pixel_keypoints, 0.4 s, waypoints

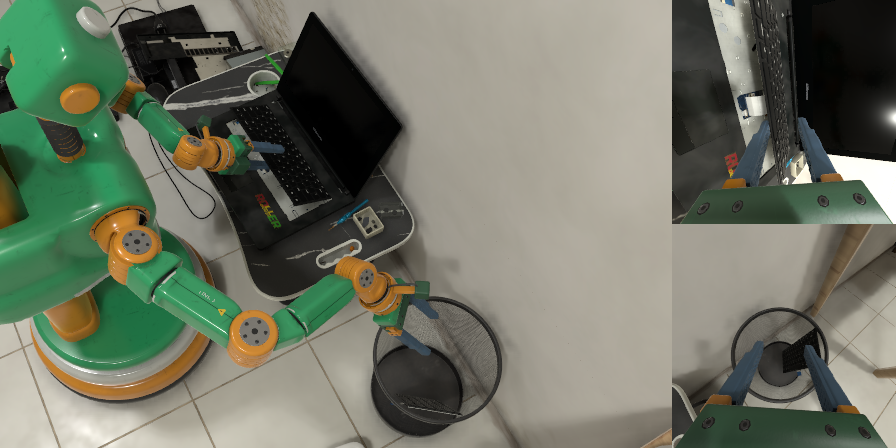R 167 197 1284, 59 50 63, -27 86 -44, 60. L -140 -146 1539, 63 -4 77, 58 -63 -51, 40. Camera 1649, 6 -45 -89

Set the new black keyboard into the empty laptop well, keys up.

R554617500594629500585690500 L393403506440393507427418505
